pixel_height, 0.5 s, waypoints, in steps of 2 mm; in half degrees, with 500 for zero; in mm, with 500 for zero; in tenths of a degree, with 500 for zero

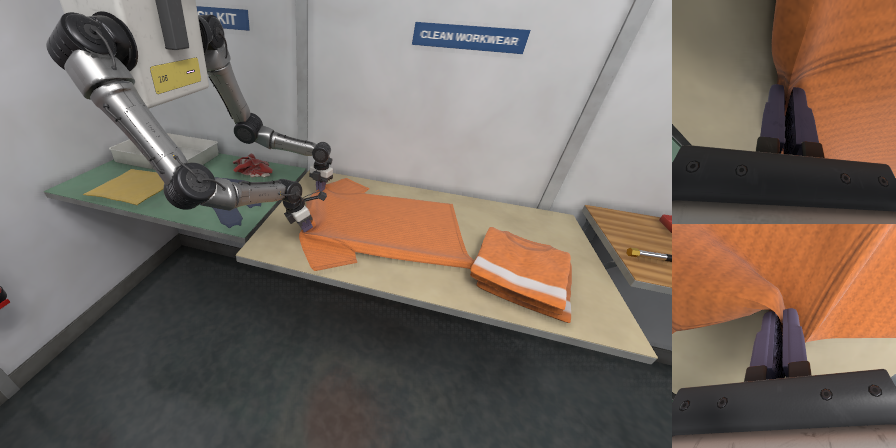R -74 690 981, 34 93 16, 47 -2 -88, 4. L -35 718 1334, 0 100 0, 85 0 -52, 5. Base. Camera 1555, 3 57 82, 100 -5 0

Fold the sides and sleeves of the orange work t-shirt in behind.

R306225434504514499496 L320187418500500500501
